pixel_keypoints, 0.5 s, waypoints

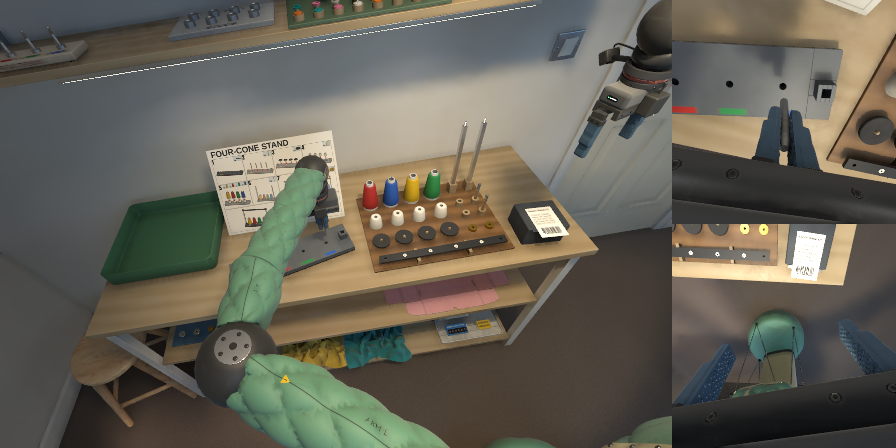R 540 -167 647, 11 66 75, 91 -36 19, 110. L -40 2 992, 11 66 75, 98 -21 4, 9. Base. Camera 855, -11 -66 -75

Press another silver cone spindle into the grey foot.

R802287500 L441485499454523498448525498 B500500500
